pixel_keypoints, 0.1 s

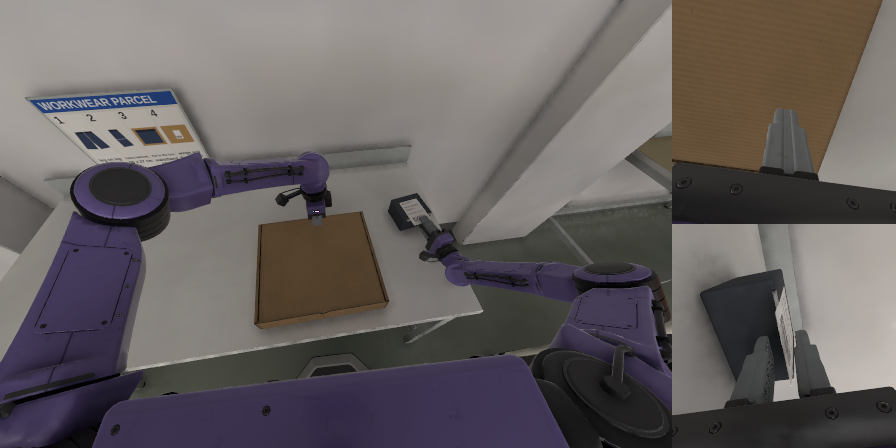R 321 -6 826, -33 -73 59, -2 -62 -78, 24. L -59 -10 703, 0 58 81, -15 -81 57, 0. Base. Head -6 54. Camera 742, 0 -58 -81

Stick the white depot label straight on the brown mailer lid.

R604534504583501504586489504 L477455500480488504481500496 B500500500 E499500
